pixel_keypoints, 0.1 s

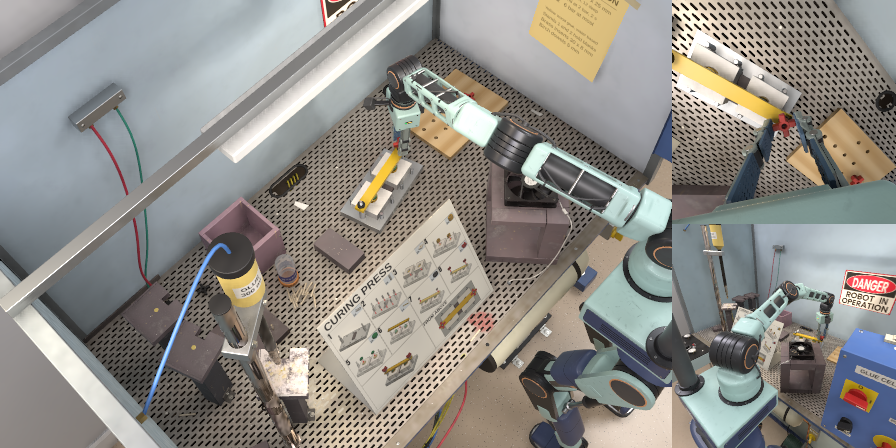R 167 -214 2018, 3 46 89, -24 -86 45, 37. Base. Camera 1746, -9 -51 -86

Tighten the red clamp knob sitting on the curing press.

R565336501562380505564371497 B500500500
